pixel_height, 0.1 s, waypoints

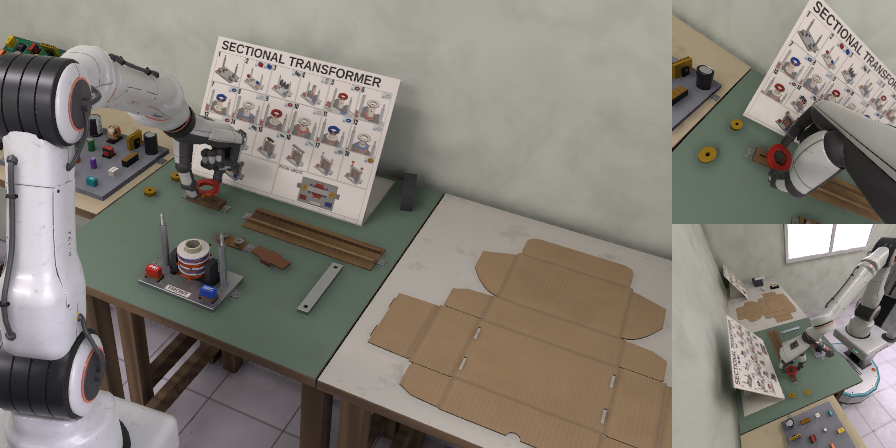R -221 846 1298, 1 100 2, 55 -2 83, 30, tips 22 31 177, 22 102 178, 9 62 91, -14 58 81, -31 58 73. Base. Camera 899, 3 58 81, 100 -5 0

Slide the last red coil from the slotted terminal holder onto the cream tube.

R213177090500516501485t501512498i501487498m500501498r500500500l500500499 B500500500
